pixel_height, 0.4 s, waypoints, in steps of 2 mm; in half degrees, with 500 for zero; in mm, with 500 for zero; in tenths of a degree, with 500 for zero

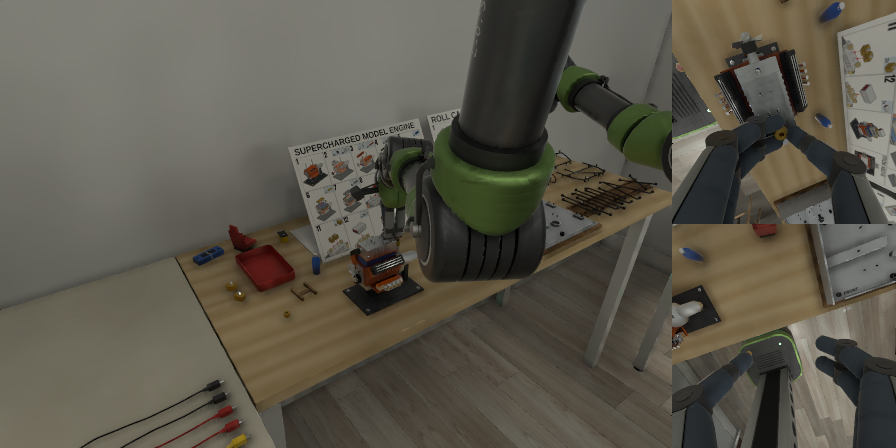R 352 410 856, 0 100 0, 95 0 30, 65, tips 0 -42 145, 12 40 146, -12 40 146. L 99 481 813, -1 98 21, -15 -21 97, 1, tips 0 11 146, 12 -8 146, -12 -7 146. Base. Camera 1421, -1 50 87, 100 3 0

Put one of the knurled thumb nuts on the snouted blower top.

R505187506500500500501t500500500i500500500m500500500 L388228471499485497499t500501500i500499500m500499500 B500500500
